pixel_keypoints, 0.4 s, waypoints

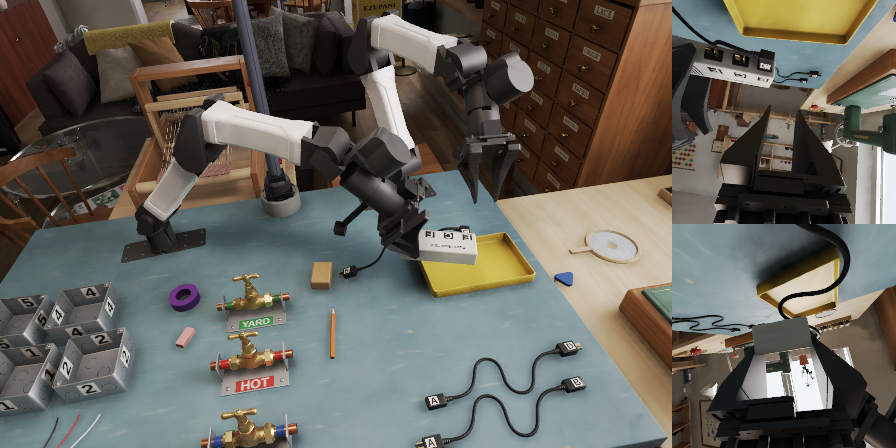R 147 37 789, 78 53 34, 14 -67 73, 56. L 277 -51 772, 5 99 -16, 99 -7 -9, 33. Camera 1432, -8 -77 -63

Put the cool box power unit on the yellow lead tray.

R549490558598547565593513553 L641352511672434520646444506
